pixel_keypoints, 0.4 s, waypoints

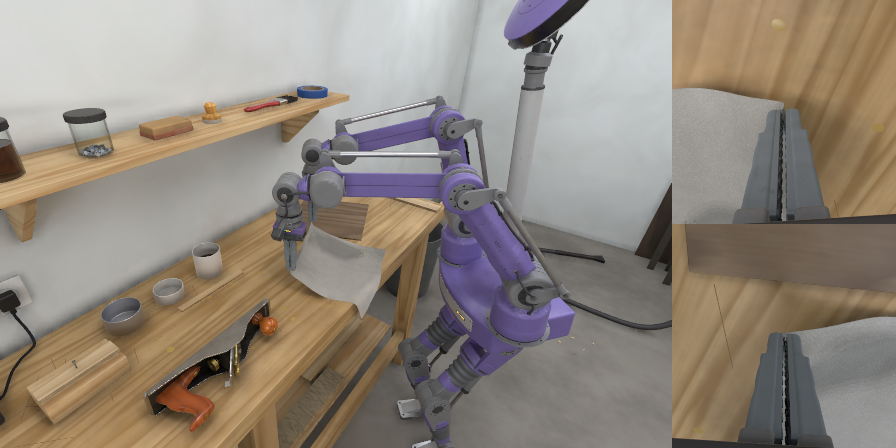R -81 -21 1280, -3 86 51, 99 11 -13, 2. L -127 117 1046, -3 86 51, -99 -11 13, 2. Camera 735, 3 -86 -51

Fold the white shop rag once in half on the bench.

R475420479471468479474469481 L452482472447537474451538476
